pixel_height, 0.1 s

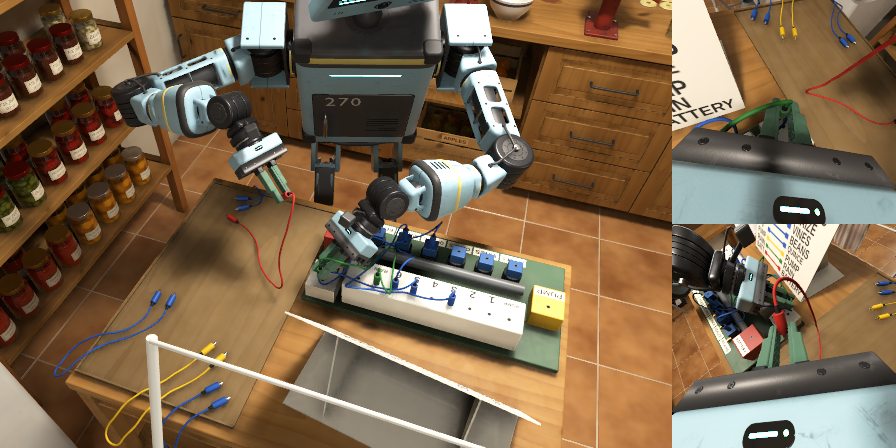R -107 796 821, 53 61 -59, -74 0 -67, 13. L -25 911 712, -66 64 -40, -52 -1 85, 13. Base. Camera 1023, 1 73 68, 100 -1 0

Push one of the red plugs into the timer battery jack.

R281194226500500500487 L320266109500500500487 B500500500
